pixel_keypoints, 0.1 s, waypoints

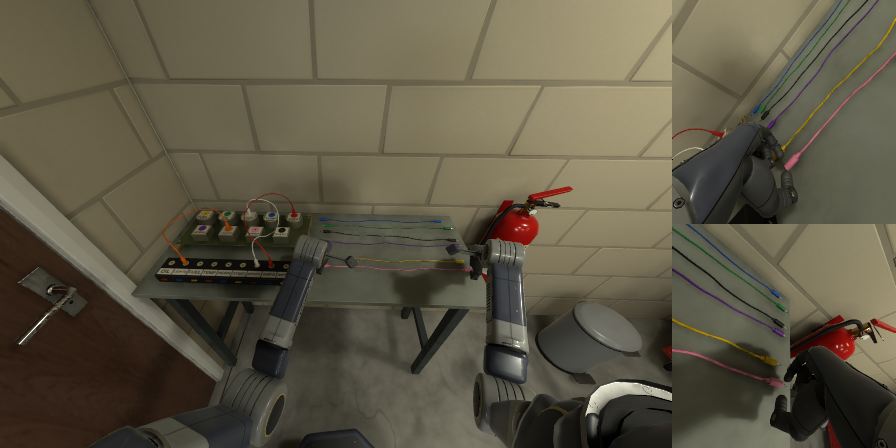R 448 154 738, 15 76 64, 37 -64 68, 10, tips 18 29 107, 18 65 108, 6 43 74, -10 40 66, -21 39 59. L -46 137 755, -12 70 70, -22 67 -71, 11, tips 17 -29 107, 17 -65 108, 6 -43 74, -10 -40 66, -21 -39 60. Base. Camera 626, 0 -75 -66

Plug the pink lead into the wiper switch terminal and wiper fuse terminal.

R642530513632570517632564508t500500500i500499500m500500499l500500500 L491526514485567508489552517t500500501i500501500m500500500r500500499l500500500 B500500500
